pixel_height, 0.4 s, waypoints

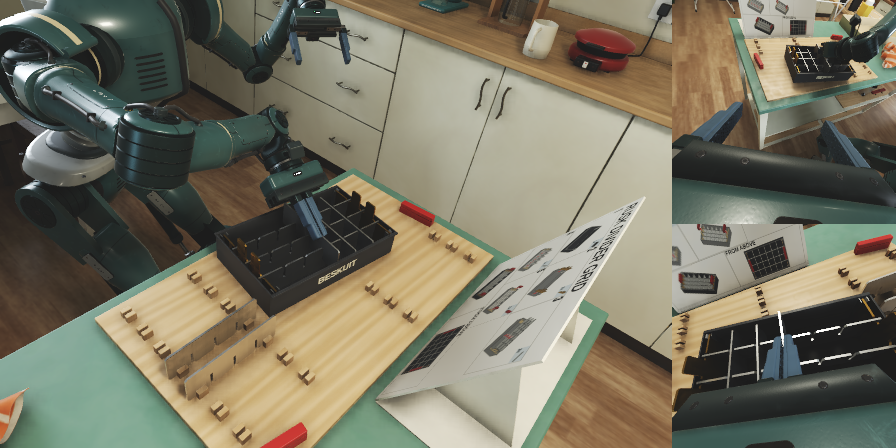R 34 546 637, 52 60 -61, -76 0 -64, 2. L 19 404 1099, 28 56 -78, -94 0 -33, 110. Base. Camera 633, 8 63 77, 99 -12 0

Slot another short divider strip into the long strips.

R316235076500499500498 L322057229500500500500 B500500500
